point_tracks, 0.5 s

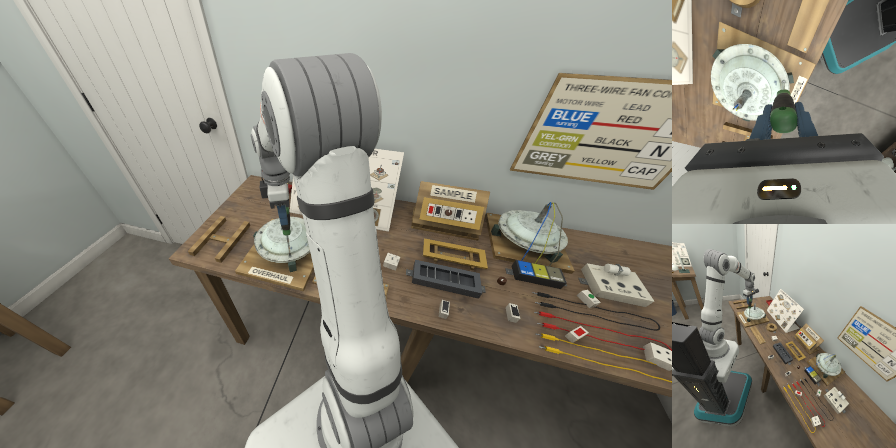R -147 -22 740, 0 74 68, 17 66 -73, 31. Base. Head -35 43. Camera 706, 0 -74 -68
0: (276.2, 178.7, 0.659)
1: (282.4, 209.4, 0.759)
2: (282.9, 221.0, 0.722)
base: (0.000, 0.000, 0.000)
head: (-0.607, 0.744)

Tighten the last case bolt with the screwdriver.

0: (276.5, 180.7, 0.660)
1: (289.1, 213.7, 0.751)
2: (276.1, 219.6, 0.732)
